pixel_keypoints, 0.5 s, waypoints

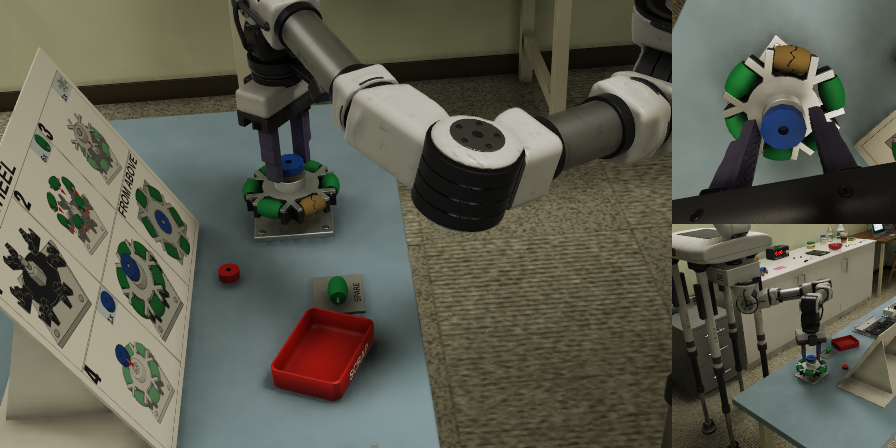R -60 -77 1397, 7 82 56, -59 49 -64, 44. Base. Camera 810, -6 -82 -57

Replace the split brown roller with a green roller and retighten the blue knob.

R441278500462393496439419504 B500500500
